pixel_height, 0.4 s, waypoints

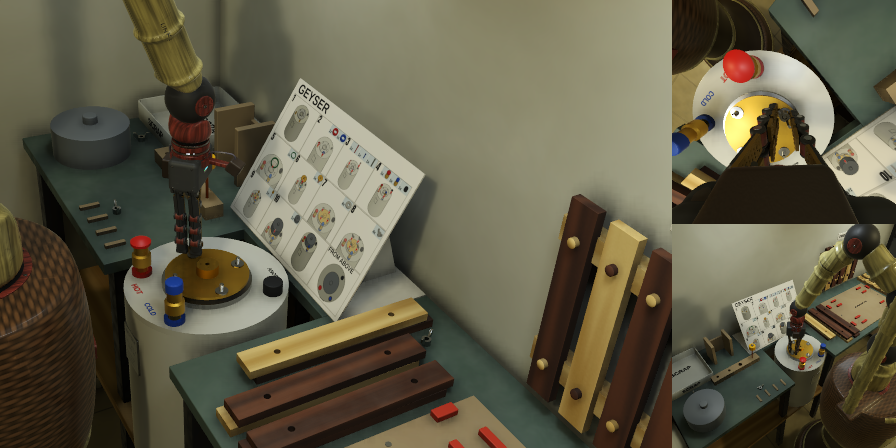R -194 912 1353, 0 100 -1, 18 1 98, 18. Base. Camera 986, 4 54 84, 100 -7 0

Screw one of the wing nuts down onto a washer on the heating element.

R191238074499608499499 B500500500
